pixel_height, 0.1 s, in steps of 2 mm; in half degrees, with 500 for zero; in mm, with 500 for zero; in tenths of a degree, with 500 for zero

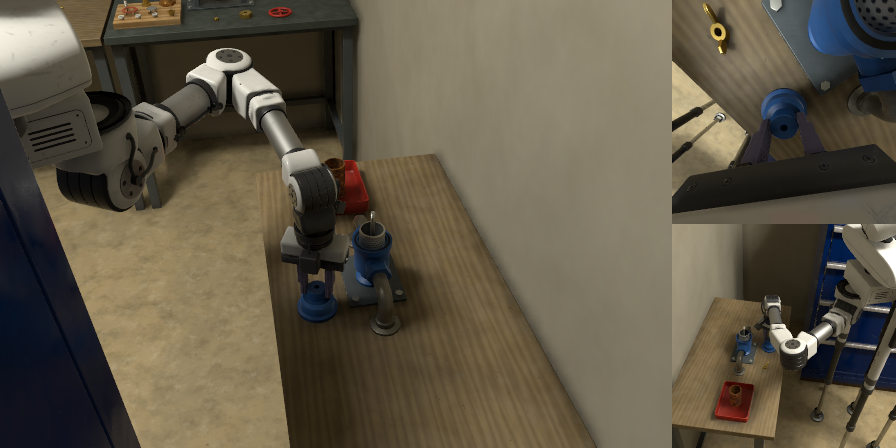R -47 808 806, -1 100 1, 97 1 -24, 36. Base. Camera 1662, -1 63 77, 100 1 0

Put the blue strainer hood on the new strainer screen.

R316285430500500500464 B500500500
